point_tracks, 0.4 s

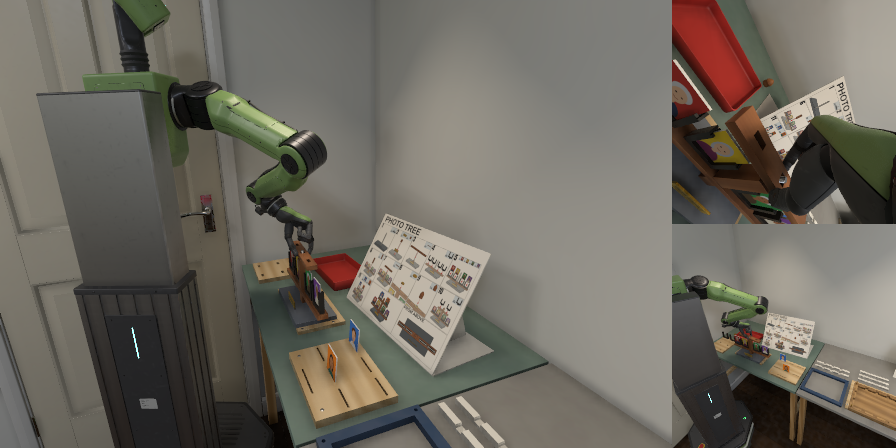R -100 82 1069, 17 95 -27, 94 -6 35, 14, tips 15 27 125, 15 67 126, 7 45 62, -10 43 55. Base. Camera 558, -3 -96 -28
0: (296.0, 212.6, 1.102)
1: (295.9, 250.9, 1.063)
2: (306.9, 249.9, 1.074)
3: (0.015, 0.027, 0.125)
4: (0.015, 0.067, 0.126)
5: (0.007, 0.045, 0.062)
6: (-0.010, 0.043, 0.055)
base: (0.000, 0.000, 0.000)

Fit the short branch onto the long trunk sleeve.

0: (296.1, 213.8, 1.104)
1: (298.0, 251.8, 1.067)
2: (304.7, 251.2, 1.074)
3: (0.016, 0.042, 0.121)
4: (0.018, 0.052, 0.122)
5: (0.007, 0.044, 0.063)
6: (-0.010, 0.043, 0.056)
